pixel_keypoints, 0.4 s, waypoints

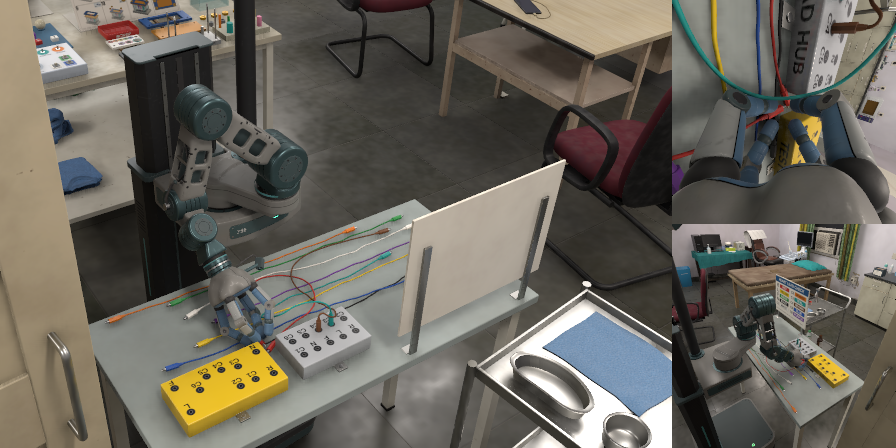R -173 243 1768, 51 86 -3, -15 5 -99, 27, tips 0 -24 157, 24 0 158, 0 22 157, -24 0 157. Base. Camera 1289, 5 -80 -60

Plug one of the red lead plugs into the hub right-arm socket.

R394596501424664498419669505t500508500i492500500m500494501r508500500 B500500500
